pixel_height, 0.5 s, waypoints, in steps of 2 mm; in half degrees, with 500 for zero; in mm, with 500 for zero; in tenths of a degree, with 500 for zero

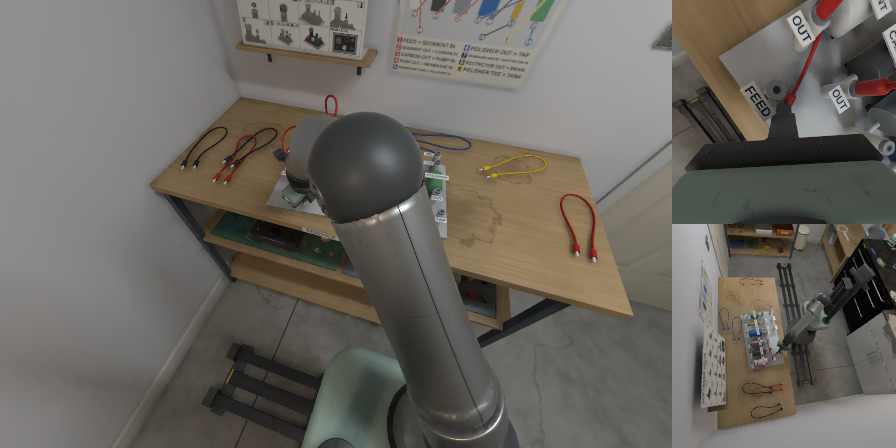R -100 587 529, -12 92 38, 66 -21 72, 0. Base. Camera 1423, 0 80 59, 100 0 0

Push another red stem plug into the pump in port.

R304196426497495515540 B500500500
